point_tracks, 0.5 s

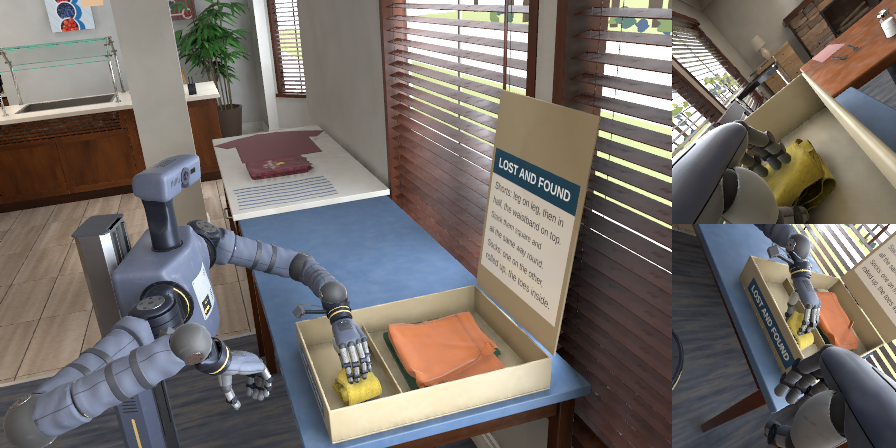R -188 352 1196, 9 92 38, 61 -35 71, 26, tips 15 26 124, 21 67 125, 4 68 125, -12 67 122, -28 70 109. L 34 374 1459, 18 98 -4, -19 7 98, 49, tips 15 -16 125, 21 -80 127, 6 -80 127, -14 -80 124, -30 -84 111. Base. Camera 938, -9 -92 -38
0: (233.6, 346.3, 1.151)
1: (234.5, 402.5, 1.180)
2: (250.8, 389.7, 1.213)
3: (0.015, 0.026, 0.124)
4: (0.021, 0.067, 0.125)
5: (0.004, 0.068, 0.125)
6: (-0.012, 0.067, 0.122)
7: (-0.028, 0.070, 0.109)
10: (339.7, 325.8, 1.464)
11: (345.6, 371.2, 1.493)
12: (351.6, 376.2, 1.426)
13: (0.015, -0.016, 0.125)
14: (0.021, -0.080, 0.127)
15: (0.006, -0.080, 0.127)
16: (-0.014, -0.080, 0.124)
17: (-0.030, -0.084, 0.111)
base: (0.000, 0.000, 0.000)

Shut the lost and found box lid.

0: (233.7, 346.3, 1.151)
1: (234.5, 402.5, 1.180)
2: (250.8, 389.7, 1.213)
6: (-0.012, 0.068, 0.122)
10: (339.2, 323.0, 1.466)
11: (344.2, 367.6, 1.506)
12: (352.1, 374.0, 1.418)
13: (0.015, -0.004, 0.125)
14: (0.021, -0.089, 0.125)
15: (0.004, -0.089, 0.125)
16: (-0.013, -0.090, 0.122)
17: (-0.028, -0.092, 0.108)
base: (0.000, 0.000, -0.001)
